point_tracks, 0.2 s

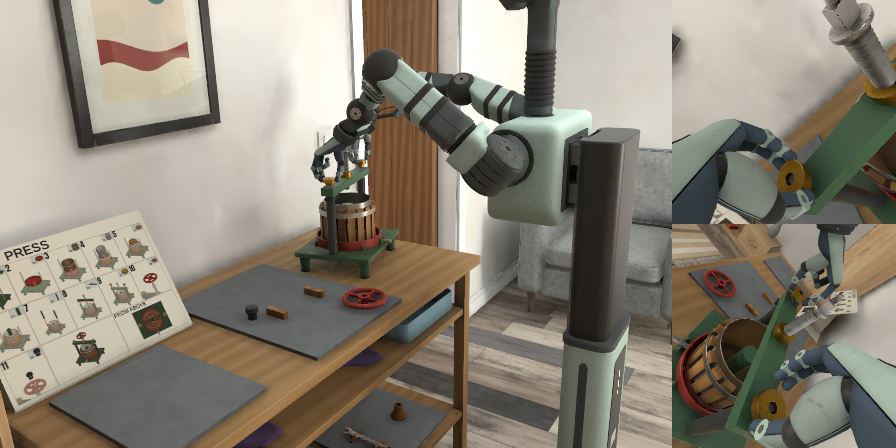R 75 -197 1824, 6 95 30, -62 27 -74, 41, tips 13 13 105, 20 66 105, 6 67 105, -8 34 55. L -17 -124 1628, 3 96 28, 92 8 -39, 29, tips 13 -19 104, 19 -59 105, 5 -61 105, -8 -36 47. Base. Camera 643, -5 -95 -30
0: (358.2, 117.0, 1.788)
1: (366.0, 155.3, 1.846)
2: (353.9, 159.1, 1.801)
3: (0.013, 0.013, 0.105)
4: (0.020, 0.066, 0.105)
5: (0.006, 0.067, 0.105)
6: (-0.008, 0.034, 0.055)
10: (326.9, 131.8, 1.595)
11: (336.9, 177.2, 1.619)
12: (320.4, 176.3, 1.637)
13: (0.013, -0.019, 0.104)
14: (0.019, -0.059, 0.105)
15: (0.005, -0.061, 0.105)
16: (-0.008, -0.036, 0.047)
base: (0.000, 0.000, 0.000)

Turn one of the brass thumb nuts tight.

0: (358.0, 118.3, 1.789)
1: (365.9, 156.5, 1.848)
2: (353.6, 160.5, 1.802)
3: (0.012, 0.011, 0.105)
4: (0.020, 0.067, 0.105)
6: (-0.008, 0.034, 0.056)
10: (326.9, 132.1, 1.595)
11: (334.5, 177.3, 1.622)
12: (322.9, 176.7, 1.635)
13: (0.013, -0.031, 0.101)
14: (0.019, -0.052, 0.103)
15: (0.005, -0.055, 0.104)
